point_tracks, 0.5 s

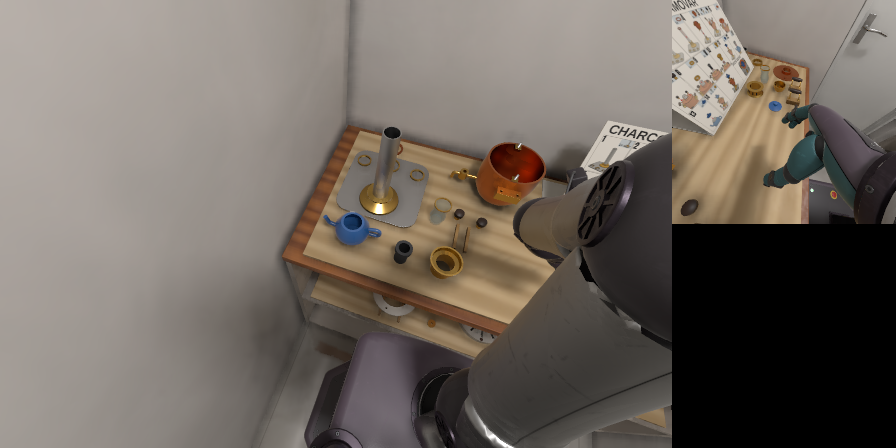R 448 67 622, 20 16 97, 87 42 -25, 88, tips 15 -5 124, 24 98 126, 6 98 126, -10 40 66, -22 39 59. Base. Camera 765, 0 -51 -86
0: (594.9, 252.3, 0.506)
1: (531.0, 244.7, 0.636)
2: (587.6, 268.6, 0.608)
3: (0.015, -0.005, 0.124)
4: (0.024, 0.098, 0.126)
5: (0.006, 0.098, 0.126)
6: (-0.010, 0.040, 0.066)
7: (-0.022, 0.039, 0.059)
base: (0.000, 0.000, 0.000)

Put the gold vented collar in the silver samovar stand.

0: (615.0, 255.9, 0.522)
1: (549.7, 246.9, 0.652)
2: (605.4, 271.4, 0.623)
3: (0.015, -0.005, 0.125)
7: (-0.021, 0.039, 0.060)
